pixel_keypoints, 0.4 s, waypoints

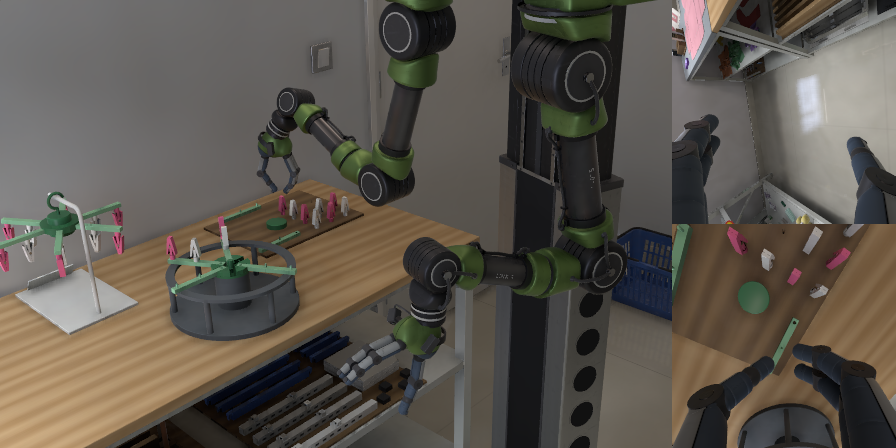R -146 -98 2193, 10 92 38, 97 -1 -24, 19, tips 0 -19 145, 12 17 146, -12 17 146. L 70 280 1399, -60 80 2, 67 49 56, 126, tips 0 75 145, 12 -74 147, -12 -74 147. Base. Camera 955, -5 -91 -41

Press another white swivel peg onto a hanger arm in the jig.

R475387564477447563485450558t500500500i500500500m500499500 L583661500 B500500500
